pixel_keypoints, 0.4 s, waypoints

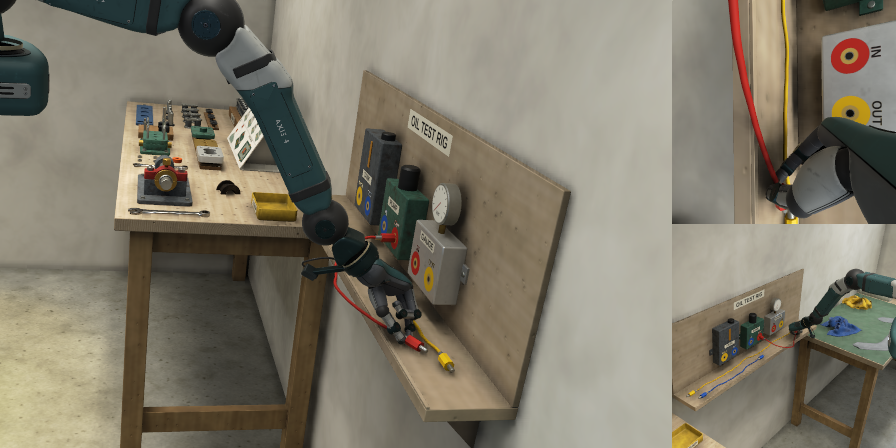R 115 187 1268, 27 94 -19, 75 -9 65, 0, tips 15 39 124, 16 58 125, 7 44 67. Base. Camera 584, 13 -94 -32

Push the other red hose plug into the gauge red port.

R547557500561659499570656499t502516494i503482493m500501496 B500500500
